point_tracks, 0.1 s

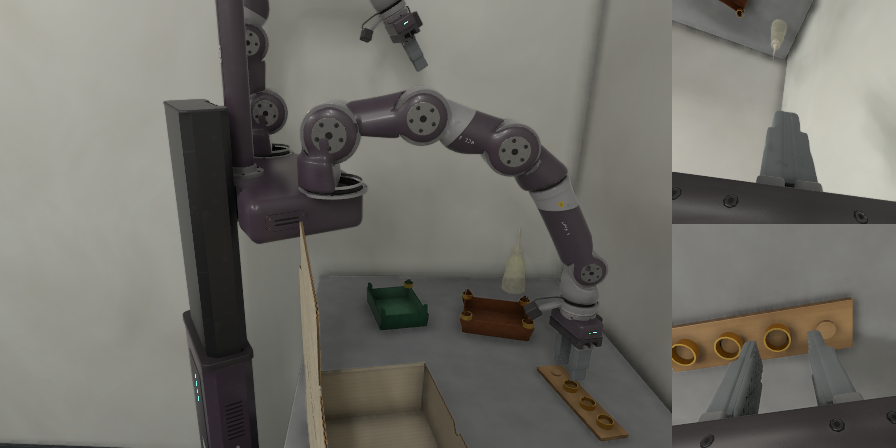R 472 288 970, 4 94 33, -17 -32 93, 42. L 210 -397 1192, 53 78 35, -13 -33 93, 0. Base. Camera 658, -1 -94 -33
0: (576.1, 313.0, 0.930)
1: (578.4, 374.6, 0.942)
2: (559.1, 356.3, 0.999)
10: (396.2, 18.8, 1.150)
11: (418.2, 63.3, 1.202)
12: (420.6, 63.5, 1.183)
base: (0.000, 0.000, 0.000)

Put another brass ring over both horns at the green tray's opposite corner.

0: (581.0, 317.1, 0.924)
1: (583.2, 379.3, 0.935)
2: (564.1, 360.6, 0.993)
10: (396.2, 18.8, 1.151)
11: (418.2, 63.4, 1.202)
12: (420.6, 63.6, 1.183)
